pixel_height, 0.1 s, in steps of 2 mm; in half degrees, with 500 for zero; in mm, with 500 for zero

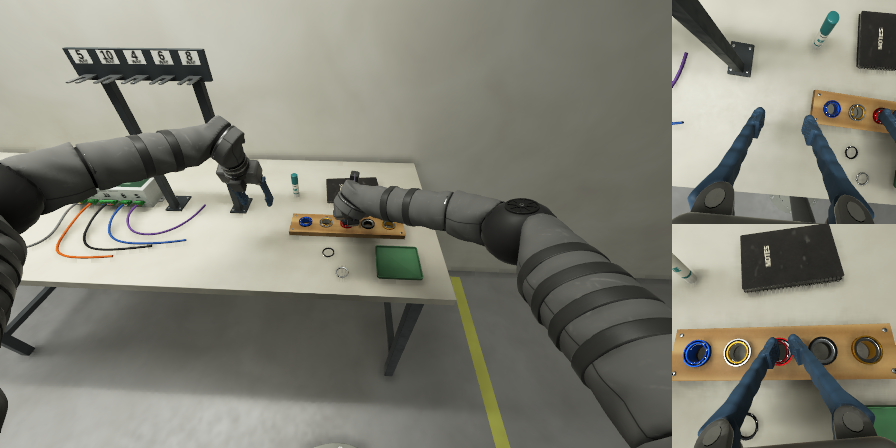R 46 589 648, 1 79 61, 100 -6 7, 15. L -235 487 619, 3 93 38, 100 0 -7, 60. Camera 1431, 0 69 73, 100 0 0

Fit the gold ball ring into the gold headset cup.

R350215426500500497501
